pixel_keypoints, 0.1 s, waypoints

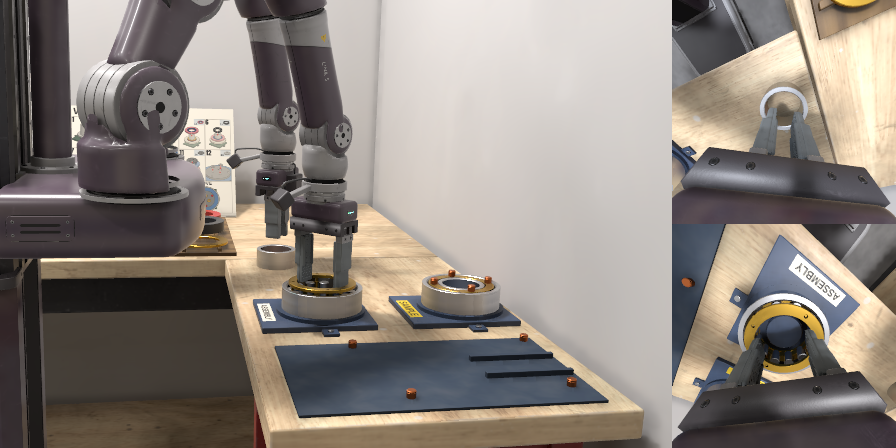R -21 83 1264, -3 98 20, -83 -13 54, 58. L -115 13 1576, -3 98 19, 36 -17 92, 22. Base. Camera 390, 4 -98 -19

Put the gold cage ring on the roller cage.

R487467500508587498463572503 L441417500445506500436511500 B500500500
